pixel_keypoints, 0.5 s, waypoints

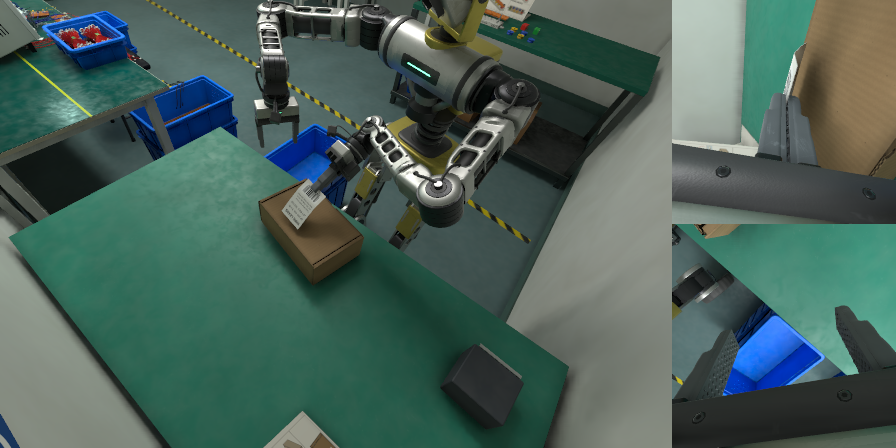R -166 -242 928, -10 60 79, -95 19 -26, 85. L -50 -93 828, -72 69 2, 31 29 91, 0. Base. Camera 787, 9 -60 -79

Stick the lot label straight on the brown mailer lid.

L512406527480455522478452531 B500500500
